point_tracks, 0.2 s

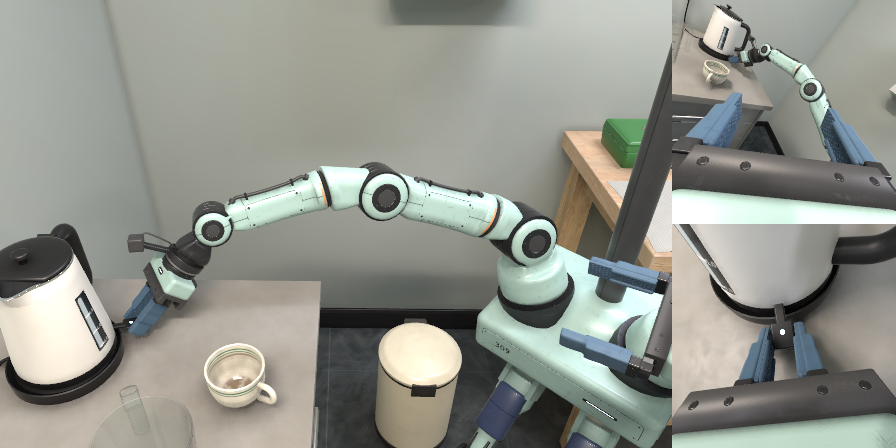R -351 172 960, -62 77 12, -50 -51 70, 26. L 298 94 651, -82 -28 51, 51 -76 40, 94. Camera 729, 0 -81 -58
0: (175.9, 268.8, 0.946)
1: (139.0, 329.1, 0.944)
2: (132.7, 312.5, 0.976)
10: (701.0, 340.6, 0.591)
11: (599.9, 263.9, 0.674)
12: (568.7, 342.0, 0.628)

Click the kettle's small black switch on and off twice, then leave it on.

0: (175.7, 270.9, 0.948)
1: (141.4, 335.6, 0.940)
2: (131.8, 311.0, 0.987)
10: (700.3, 340.6, 0.590)
11: (599.3, 264.0, 0.674)
12: (568.1, 342.1, 0.628)
